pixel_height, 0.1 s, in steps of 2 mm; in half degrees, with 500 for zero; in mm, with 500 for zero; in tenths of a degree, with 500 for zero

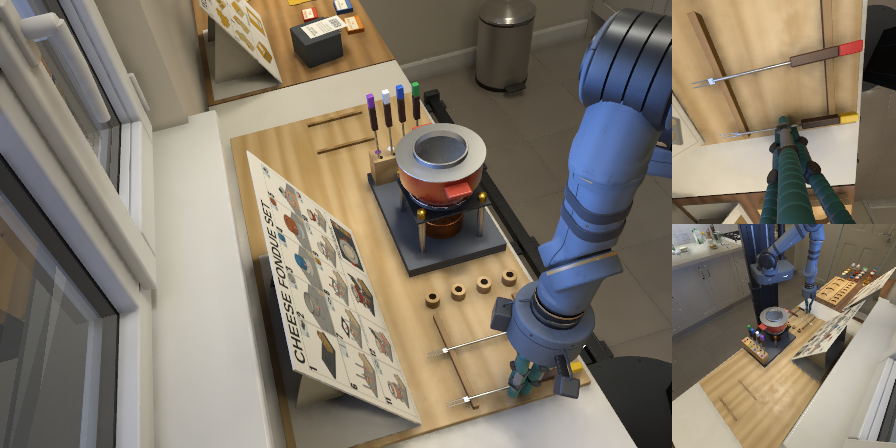R 173 832 402, -14 99 -3, 72 12 69, 8. Base. Camera 1662, -10 73 68, 99 13 0

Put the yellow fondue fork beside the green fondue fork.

R519379424499501500492 B500500500
